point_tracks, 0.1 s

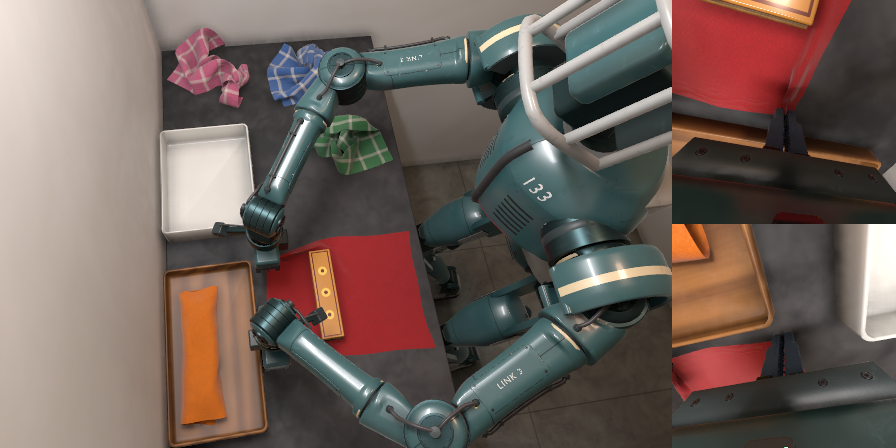R -150 76 1112, -10 43 90, -16 -90 41, 4. L -123 247 1035, -10 42 90, 16 90 -40, 4. Camera 1063, 6 -42 -91
0: (263.8, 235.8, 1.004)
1: (265.6, 263.8, 1.107)
2: (264.4, 253.4, 1.116)
10: (273.0, 333.2, 0.927)
11: (274.0, 353.1, 1.030)
12: (272.7, 341.0, 1.040)

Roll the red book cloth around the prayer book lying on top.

0: (264.0, 237.5, 1.008)
1: (266.0, 265.8, 1.110)
2: (264.7, 254.2, 1.121)
10: (273.0, 332.9, 0.932)
11: (274.3, 353.5, 1.034)
12: (272.8, 340.1, 1.045)
